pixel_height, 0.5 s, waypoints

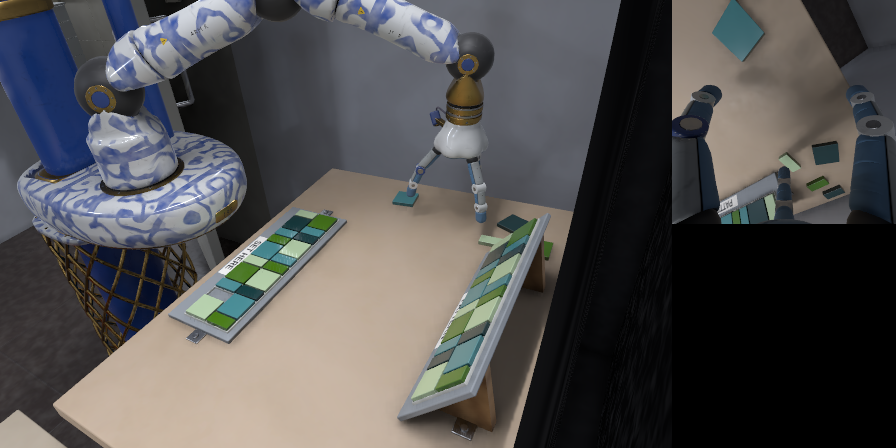R 172 468 772, -5 100 5, 98 6 -18, 142, tips 0 -82 146, 71 41 147, -71 41 147. Base. Camera 523, -6 55 83, 99 12 0

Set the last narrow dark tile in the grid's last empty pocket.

R471193050500498498500t500500500i500500500m500500500 B500500500
